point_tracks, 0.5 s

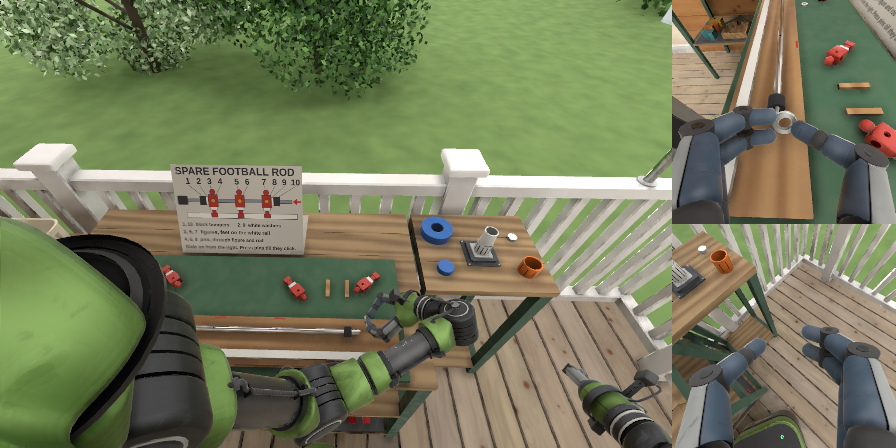R 514 318 595, 51 13 85, 69 52 -50, 39, tips 0 -29 146, 12 28 147, -12 28 147. L 83 254 791, -83 39 39, 6 -64 77, 13, tips 0 16 129, 12 -15 130, -12 -15 130. Base. Head 29 47. Camera 837, 0 -68 -73
0: (611.4, 408.1, 0.493)
1: (578.8, 372.5, 0.610)
2: (612.5, 396.3, 0.580)
3: (0.000, -0.029, 0.146)
4: (0.012, 0.028, 0.147)
5: (-0.012, 0.028, 0.147)
10: (409.0, 306.8, 0.744)
11: (366.4, 314.2, 0.804)
12: (366.7, 325.4, 0.778)
13: (0.000, 0.016, 0.129)
14: (0.012, -0.015, 0.130)
15: (-0.012, -0.015, 0.130)
base: (0.000, 0.000, 0.000)
head: (0.498, 0.819)

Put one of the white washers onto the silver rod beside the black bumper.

0: (611.4, 408.2, 0.493)
1: (578.6, 372.4, 0.610)
2: (612.7, 396.4, 0.580)
3: (0.000, -0.029, 0.145)
4: (0.012, 0.027, 0.146)
5: (-0.012, 0.027, 0.146)
10: (415.0, 325.7, 0.788)
11: (369.1, 327.3, 0.813)
12: (369.6, 333.8, 0.796)
13: (0.000, 0.012, 0.127)
14: (0.012, -0.012, 0.129)
15: (-0.012, -0.012, 0.130)
